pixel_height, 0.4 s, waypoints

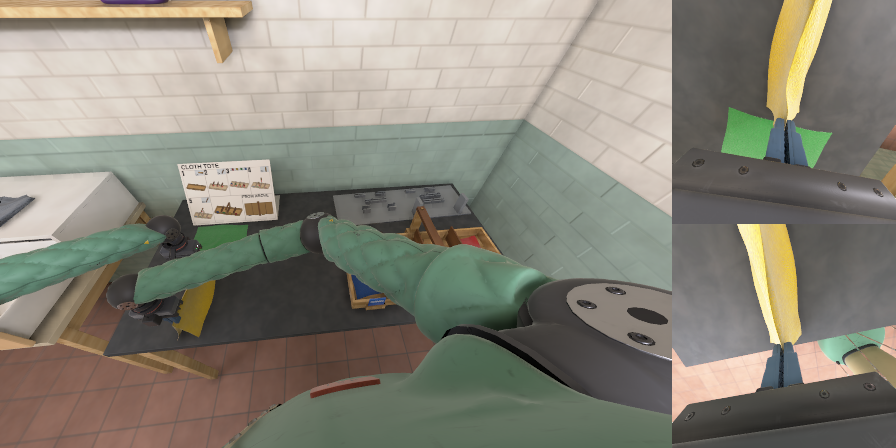R -514 748 250, 0 100 0, 99 0 11, 3. L -538 750 457, 0 100 0, -99 0 -11, 3. Base. Head -20 48. Camera 863, 1 75 66, 100 -1 0

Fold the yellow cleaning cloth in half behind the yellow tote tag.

R180304178499493500502 L196249177500494500502 B500500500
